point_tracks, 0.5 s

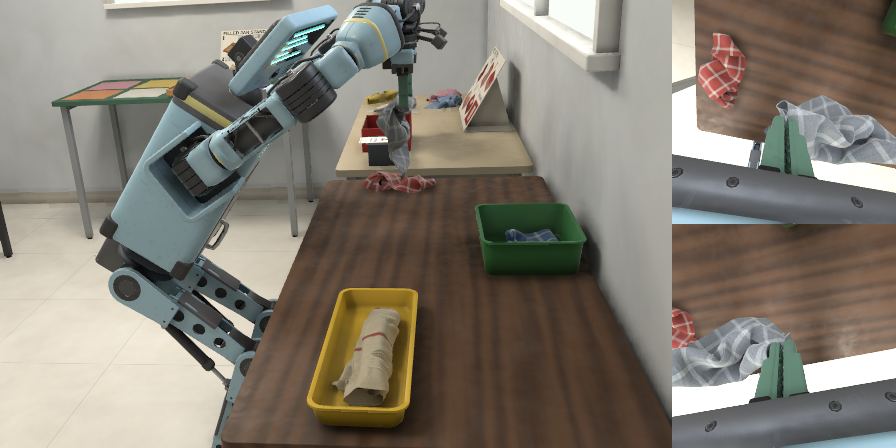R 154 -278 1618, 6 93 36, -11 36 -92, 2. L 181 -339 1791, 6 93 36, -12 37 -92, 3. Base. Camera 645, -6 -93 -35
0: (401.4, 47.1, 1.575)
1: (402.8, 100.0, 1.629)
2: (402.6, 102.0, 1.608)
10: (405.9, 39.6, 1.747)
11: (406.7, 89.2, 1.781)
12: (406.9, 87.5, 1.801)
base: (0.000, 0.000, 0.000)

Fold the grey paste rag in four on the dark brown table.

0: (401.4, 47.3, 1.575)
1: (402.7, 100.0, 1.629)
2: (402.5, 102.1, 1.607)
10: (405.9, 39.6, 1.747)
11: (406.6, 89.3, 1.780)
12: (406.9, 87.5, 1.802)
